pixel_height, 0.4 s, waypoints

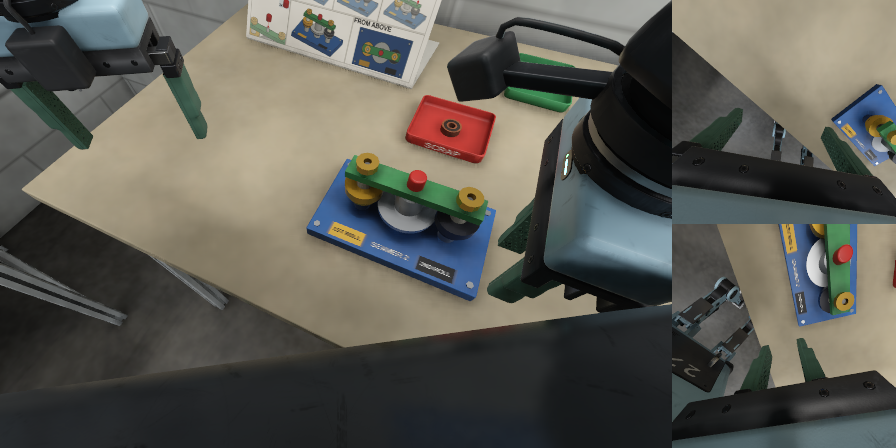R 141 225 95, 1 100 1, 42 -1 91, 36. L -205 223 244, 0 100 0, 99 0 13, 110. Camera 409, 0 86 50, 100 0 0

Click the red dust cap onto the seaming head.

R512264184499500499500 L138128185500498500500
